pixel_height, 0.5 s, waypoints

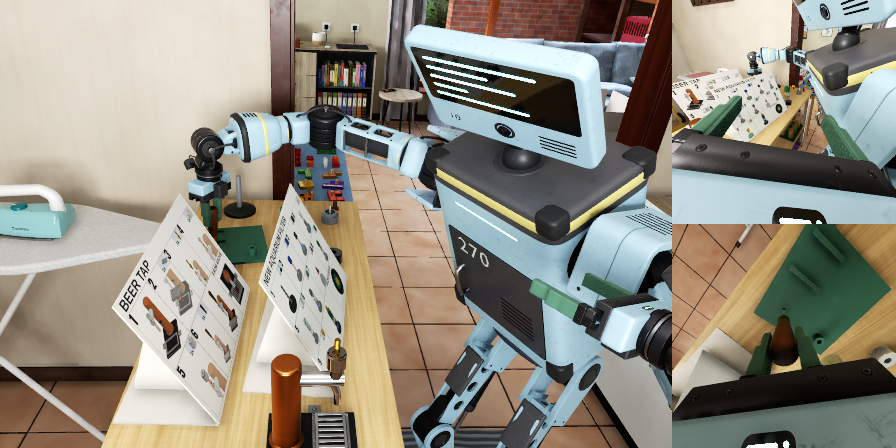R -300 658 1219, -1 100 1, 47 0 88, 31. L 341 407 598, -50 7 86, 85 21 48, 110. Base. Camera 783, 2 48 88, 100 -4 0

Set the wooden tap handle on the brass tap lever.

R221176267500436499495 L566285376 B500500500
